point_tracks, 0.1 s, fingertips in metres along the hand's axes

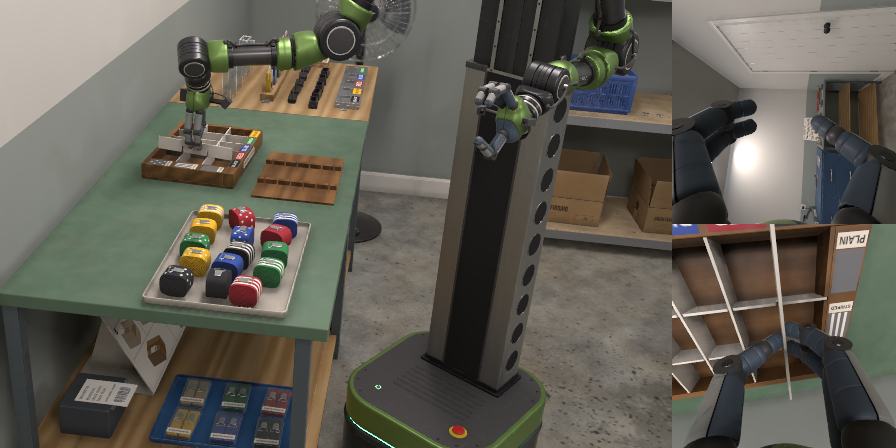R -351 -203 2111, -12 93 34, -13 33 -94, 0, tips 0 -7 144, 12 7 147, -12 7 146. L 265 -189 1550, -67 13 -73, -9 96 25, 55, tips 0 37 135, 12 -35 135, -12 -36 136. Base. Camera 845, 7 -89 -44
0: (197.9, 94.6, 2.070)
1: (196.0, 140.8, 2.121)
2: (193.7, 142.7, 2.102)
3 thumb: (0.000, -0.007, 0.144)
4 index: (0.012, 0.007, 0.147)
5 middle: (-0.012, 0.007, 0.146)
10: (513.0, 118.1, 1.638)
11: (476.3, 140.7, 1.560)
12: (481.9, 99.9, 1.540)
13 thumb: (0.000, 0.037, 0.135)
14 index: (0.012, -0.035, 0.135)
15 middle: (-0.012, -0.036, 0.136)
base: (0.000, 0.000, 0.000)

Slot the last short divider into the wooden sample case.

0: (199.3, 96.9, 2.072)
1: (197.3, 143.0, 2.123)
2: (195.0, 144.9, 2.104)
3 thumb: (0.000, 0.010, 0.135)
4 index: (0.012, -0.012, 0.137)
5 middle: (-0.012, -0.009, 0.137)
10: (512.9, 118.0, 1.637)
11: (476.2, 140.6, 1.560)
12: (481.9, 100.0, 1.540)
13 thumb: (0.000, 0.037, 0.134)
14 index: (0.012, -0.036, 0.136)
